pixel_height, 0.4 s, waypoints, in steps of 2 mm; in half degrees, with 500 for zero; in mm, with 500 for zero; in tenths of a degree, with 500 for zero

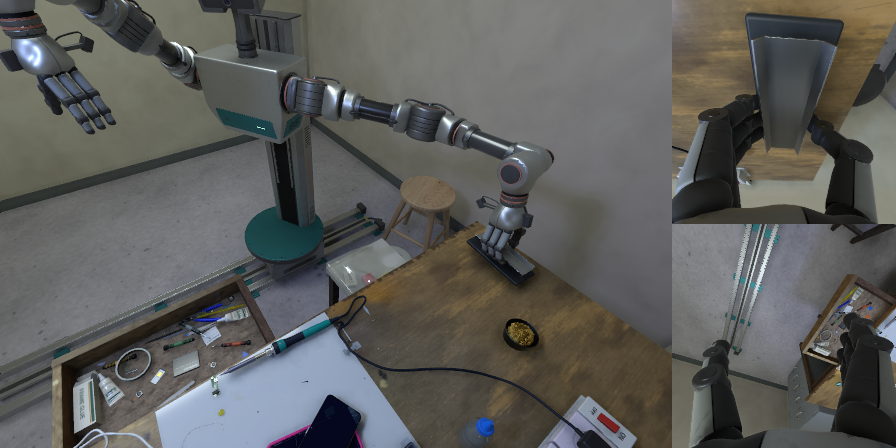R -548 281 623, 0 100 0, 89 0 -46, 126, tips 0 -75 145, 23 74 147, 0 74 147, -23 74 147. L 461 620 545, 12 97 -23, 89 0 46, 40, tips 0 32 144, 23 -23 146, 0 -26 147, -23 -29 146. Base. Camera 1437, 1 69 72, 100 -1 0

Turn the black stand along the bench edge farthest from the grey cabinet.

R075113578 L512246407500487500485t500490498i500506498m500508498r500505499 B500500500
